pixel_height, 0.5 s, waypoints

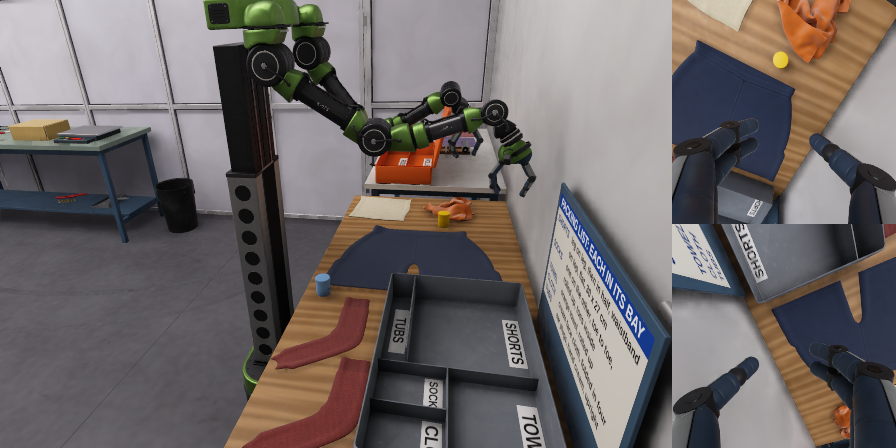R 499 485 1221, 0 100 0, -87 0 50, 55, tips 0 -36 146, 12 36 147, -12 36 147. L 474 485 1631, 0 100 0, 99 0 13, 55, tips 0 37 145, 12 -35 146, -12 -35 146. Base. Camera 849, -2 42 91, 100 5 0

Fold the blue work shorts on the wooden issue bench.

R504229232500500500501t500500500i500500500m500500500 L461184233500500500501t500500500i500500500m500500500 B500500500
